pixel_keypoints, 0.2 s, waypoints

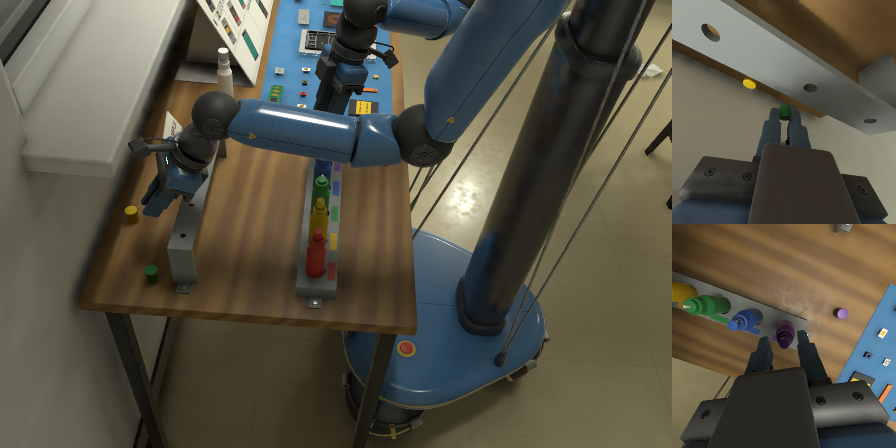R -18 -211 1180, -31 72 62, -47 -68 56, 34. L -317 -33 1061, -60 60 53, 29 78 -55, 13. Base. Camera 891, 8 -67 -74

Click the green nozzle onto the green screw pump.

R504237504490333502478309502 L368387495335461498334449491
